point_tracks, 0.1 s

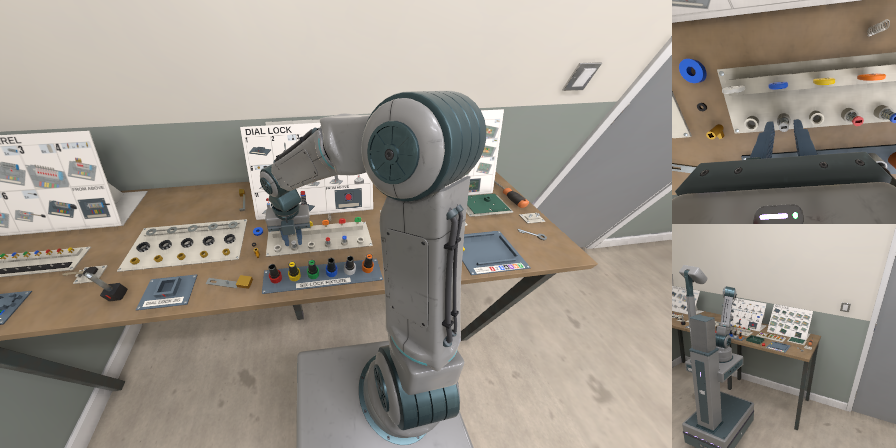R -128 50 673, 0 69 73, 99 -9 9, 27. Base. Head -7 46. Camera 562, 0 -69 -72
0: (286.1, 210.7, 0.585)
1: (284.4, 240.6, 0.671)
2: (300.3, 239.0, 0.675)
base: (0.000, 0.000, 0.000)
head: (-0.115, 0.808)

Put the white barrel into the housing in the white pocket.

0: (286.0, 210.8, 0.585)
1: (289.0, 240.2, 0.672)
2: (295.7, 239.5, 0.673)
head: (-0.114, 0.808)
